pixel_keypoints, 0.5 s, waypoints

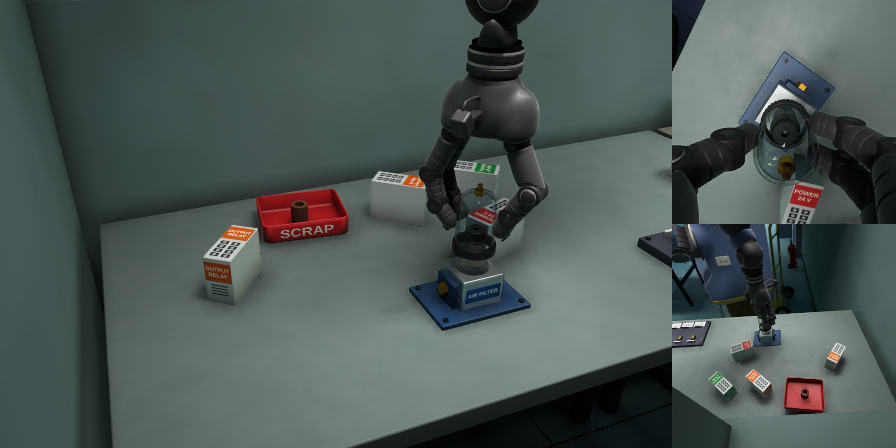R 176 -10 744, 2 88 48, -78 -29 56, 40, tips 0 -32 176, 15 30 178, -15 31 178. Camera 482, -1 -88 -48

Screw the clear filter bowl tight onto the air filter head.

R649378516656519521623504509t500513496i500489497m500490497
